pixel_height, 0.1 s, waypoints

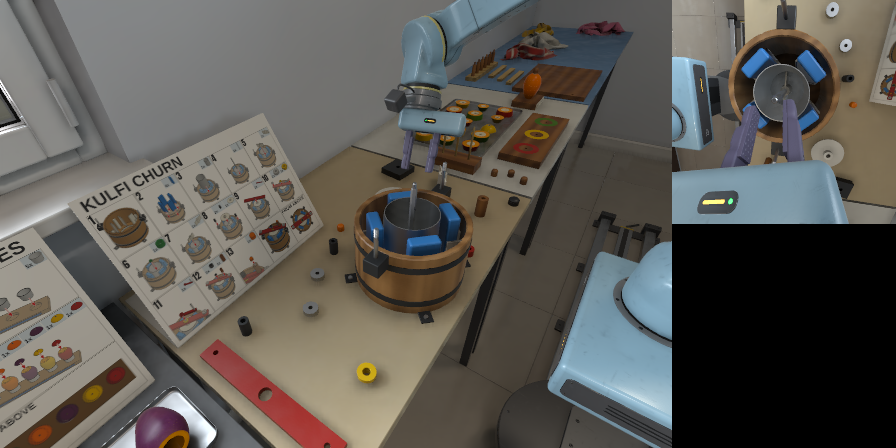R 109 311 556, -20 87 -46, -92 0 39, 29. Base. Camera 564, -4 62 78, 100 6 0

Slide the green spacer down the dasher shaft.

R405160209500452500510 B500499500
